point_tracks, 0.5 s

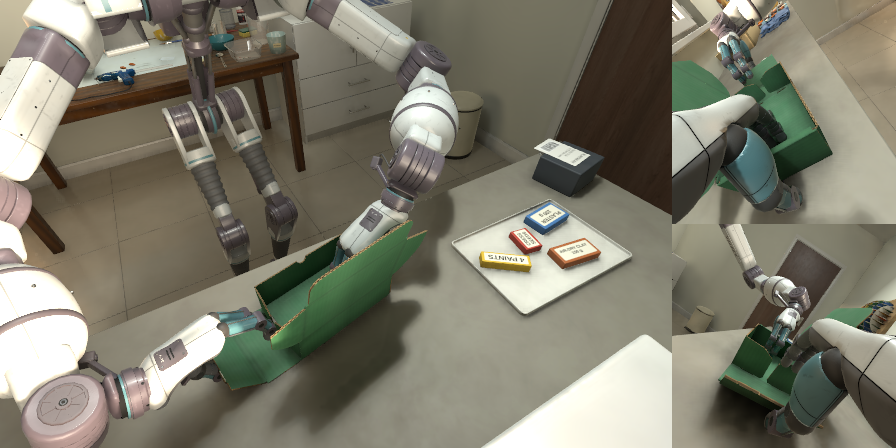R -159 215 634, 49 35 80, 63 -77 -5, 74, tips 21 10 153, 29 105 155, 6 105 154. L 53 99 789, 3 74 67, 76 -46 47, 73, tips 21 -11 153, 30 -107 155, 6 -104 154. Base. Camera 1420, -5 -72 -69
0: (186.7, 341.5, 0.538)
1: (226.3, 368.2, 0.636)
2: (260.0, 326.8, 0.632)
3: (0.021, 0.010, 0.153)
4: (0.029, 0.105, 0.155)
5: (0.006, 0.105, 0.154)
10: (360.4, 228.4, 0.708)
11: (374.9, 258.2, 0.811)
12: (343.4, 280.6, 0.767)
13: (0.021, -0.011, 0.153)
14: (0.030, -0.107, 0.155)
15: (0.006, -0.104, 0.154)
base: (0.000, 0.000, 0.000)

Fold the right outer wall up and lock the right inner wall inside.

0: (202.8, 306.8, 0.519)
1: (241.4, 339.4, 0.618)
2: (275.8, 297.1, 0.613)
3: (0.021, 0.012, 0.153)
5: (0.006, 0.106, 0.155)
10: (360.0, 231.8, 0.714)
11: (375.2, 259.9, 0.817)
12: (343.9, 282.9, 0.775)
13: (0.021, -0.012, 0.153)
14: (0.030, -0.105, 0.155)
15: (0.005, -0.106, 0.155)
